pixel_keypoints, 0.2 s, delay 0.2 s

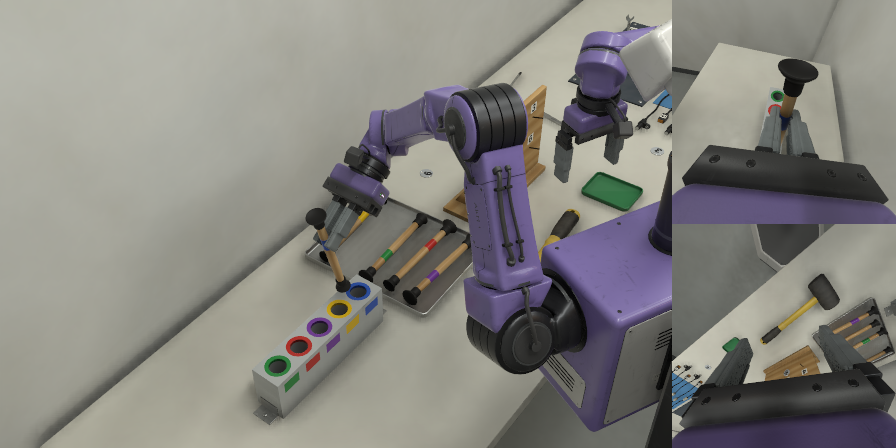R 435 -104 1499, 6 74 67, -91 32 -27, 94. L -15 26 1437, -50 86 -7, -76 -40 51, 14. Base. Camera 1235, -6 -74 -67

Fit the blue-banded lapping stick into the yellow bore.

R757323500 L538449522493526502502533507 B500500500
